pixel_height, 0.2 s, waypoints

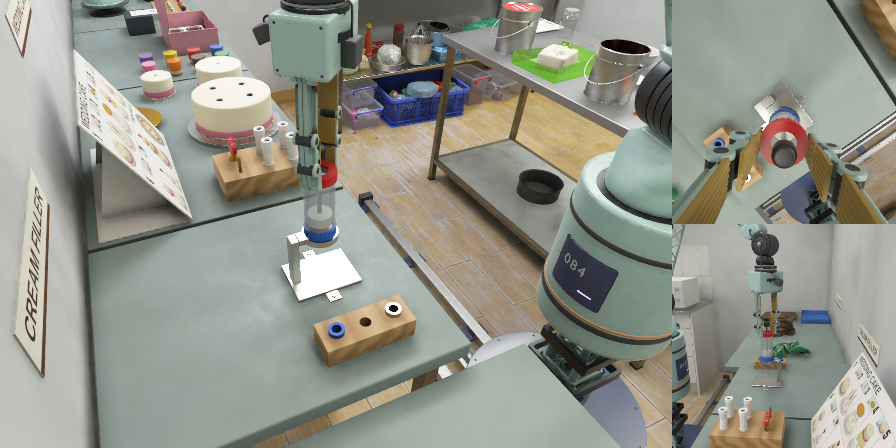R -25 403 649, 0 100 0, 35 0 94, 58. Camera 652, 0 63 78, 100 -1 0

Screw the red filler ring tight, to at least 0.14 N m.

R317164250500542501491
